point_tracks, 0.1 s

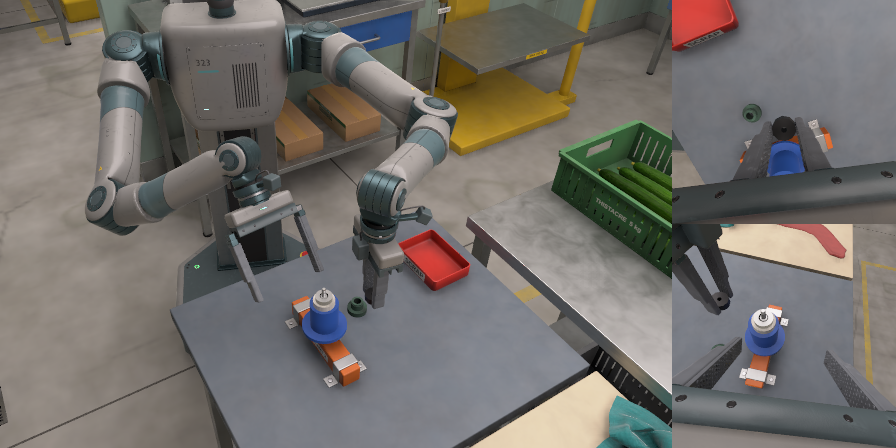R -94 111 1202, 36 92 14, -81 38 -44, 128. L 75 140 1224, -1 75 66, 35 63 -70, 35. Base. Camera 1049, 1 -75 -66
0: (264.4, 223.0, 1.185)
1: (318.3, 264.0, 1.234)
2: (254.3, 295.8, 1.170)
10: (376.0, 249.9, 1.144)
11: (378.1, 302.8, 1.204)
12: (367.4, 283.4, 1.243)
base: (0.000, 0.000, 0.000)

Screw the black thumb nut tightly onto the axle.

0: (232.3, 221.2, 1.173)
1: (286.5, 265.2, 1.219)
2: (217.3, 293.8, 1.162)
10: (353.4, 233.3, 1.101)
11: (357.4, 286.2, 1.167)
12: (345.5, 272.0, 1.195)
